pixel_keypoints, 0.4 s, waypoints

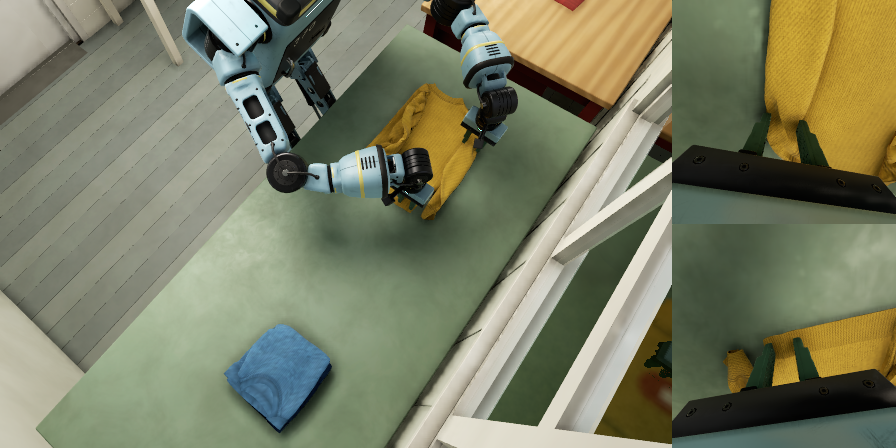R 201 -63 1273, 3 36 93, -79 -56 25, 27. L 405 -239 1330, -3 32 95, -79 -59 18, 37. Base. Camera 1180, -3 -37 -93

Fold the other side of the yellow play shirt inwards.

R574438503575472504563461502 L648348506626372505642388506 B500500500
